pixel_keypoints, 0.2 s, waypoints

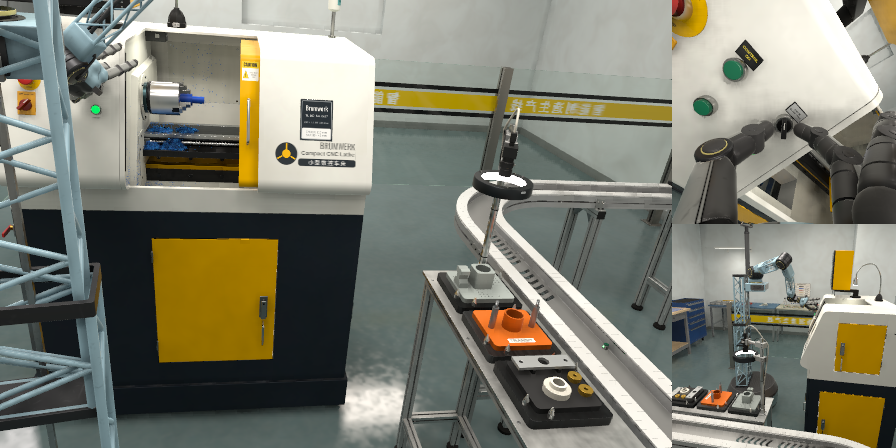R -686 -395 1540, -18 -6 98, 71 -70 9, 25, tips 0 -25 176, 30 122 159, 0 23 178, -30 122 159. Base. Camera 799, 9 -91 -42

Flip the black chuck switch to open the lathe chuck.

R248278500255299500264285500t500504500i500504496m500495500r500503498
